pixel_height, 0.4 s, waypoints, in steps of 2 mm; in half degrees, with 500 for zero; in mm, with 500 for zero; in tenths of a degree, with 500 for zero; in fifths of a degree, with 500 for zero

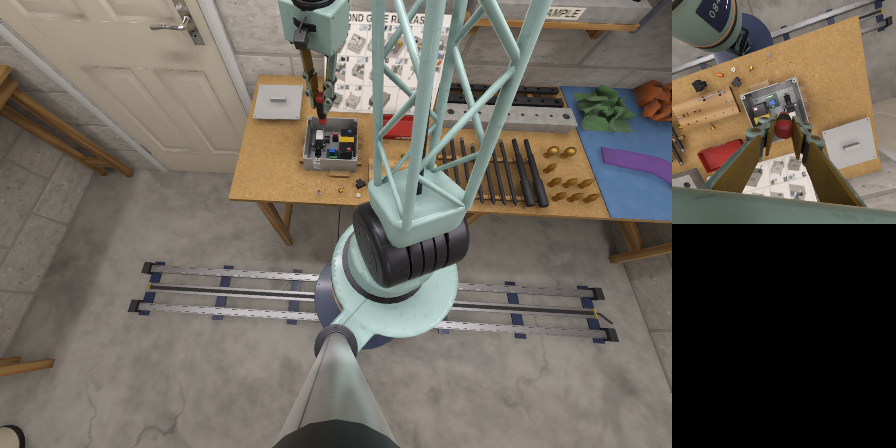R -42 510 572, 0 100 0, -88 0 48, 28. Base. Head -45 69. Camera 1557, 0 93 36, 100 0 0

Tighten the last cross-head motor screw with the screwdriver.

R320100523500576500472 B500500500
